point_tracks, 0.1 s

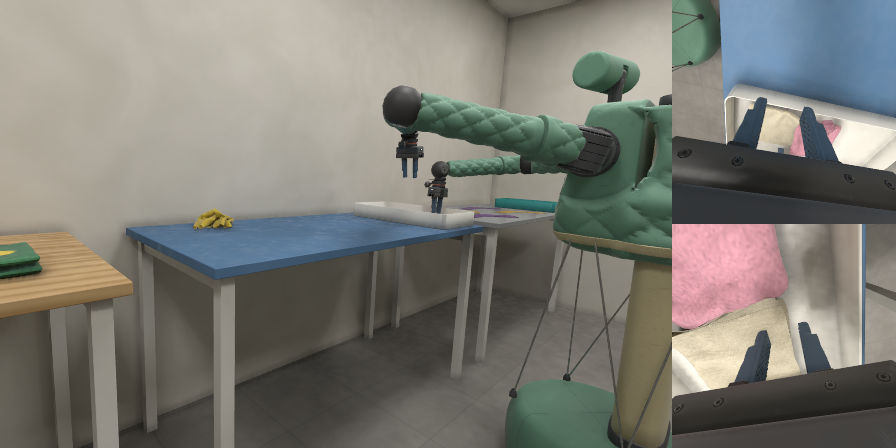R 508 -64 1916, -7 99 11, 75 -3 66, 33. L 319 -212 1631, 6 97 24, -70 -13 71, 39. Base. Camera 1040, 4 -99 -14
0: (437.5, 186.6, 1.902)
1: (432.1, 210.3, 1.898)
2: (438.2, 210.3, 1.933)
10: (408.6, 145.7, 1.602)
11: (403.3, 173.7, 1.652)
12: (414.8, 174.3, 1.610)
base: (0.000, 0.000, 0.000)

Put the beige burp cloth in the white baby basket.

0: (437.2, 188.7, 1.904)
1: (432.1, 212.5, 1.899)
2: (437.8, 212.3, 1.936)
10: (408.7, 145.6, 1.602)
11: (403.4, 173.7, 1.652)
12: (414.9, 174.2, 1.609)
